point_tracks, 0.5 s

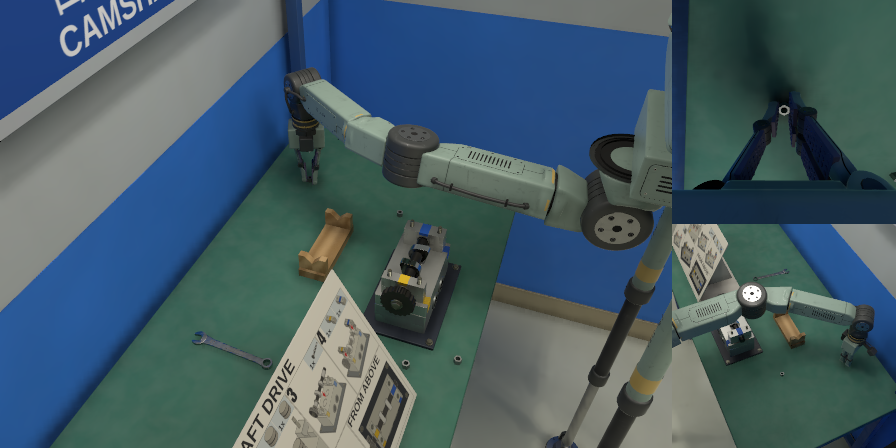R -66 -124 1524, 3 74 67, 100 -3 0, 12. Base. Camera 945, -3 -74 -67
0: (305.6, 132.4, 1.444)
1: (301.9, 173.4, 1.524)
2: (314.8, 172.9, 1.524)
base: (0.000, 0.000, 0.000)

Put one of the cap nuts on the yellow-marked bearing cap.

0: (305.0, 123.9, 1.429)
1: (303.7, 165.6, 1.509)
2: (311.8, 165.4, 1.509)
